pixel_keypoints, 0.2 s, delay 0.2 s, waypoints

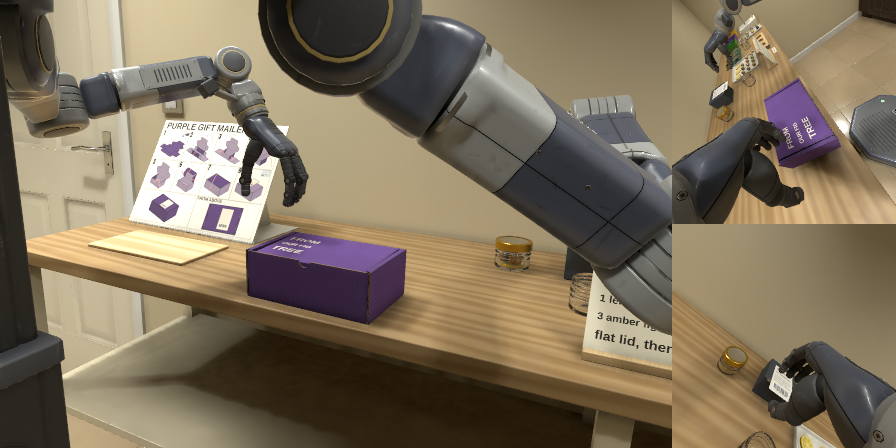R 385 -35 843, 15 78 61, 36 -62 70, 43, tips 15 17 125, 21 75 126, 4 75 125, -13 75 122, -27 76 109. L -124 -54 926, -15 97 21, -91 -21 35, 73, tips 15 -3 124, 21 -91 126, 4 -91 126, -12 -91 122, -28 -92 108. Base. Camera 329, 2 -97 -23

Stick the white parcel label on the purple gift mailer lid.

R777382535767486538771458526t500504500i500495500m501497500r500497500l500497500 L439355500409447500453462500t500500500i500500500m500500500r500500500l500500500 B500500499
